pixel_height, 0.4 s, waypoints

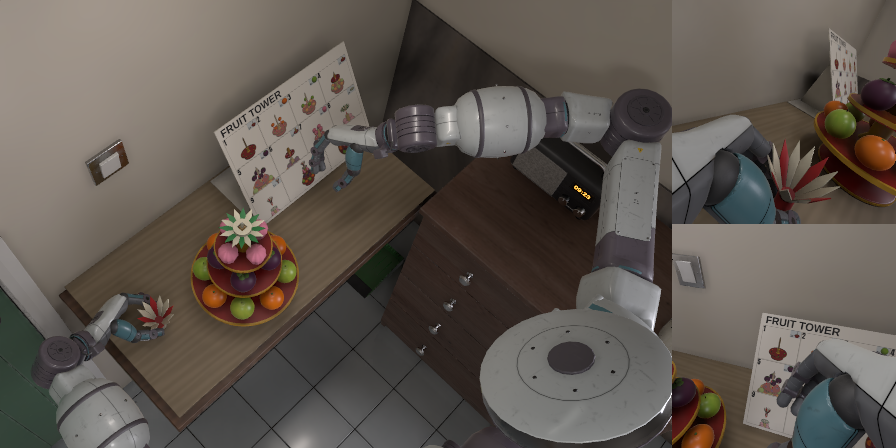R 100 1319 837, -32 90 -31, -69 1 72, 43, tips 21 26 153, 30 90 155, 6 90 154. L -277 1531 553, 76 64 10, 13 0 -99, 26, tips 21 -35 153, 29 -80 155, 6 -81 154. Base. Camera 1577, 8 88 47, 100 -9 0

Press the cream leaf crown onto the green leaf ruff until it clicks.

R327173258500500500501t500500500i500500500m499501500 L155319054500500500479t501490499i500509499m500506500 B500500500
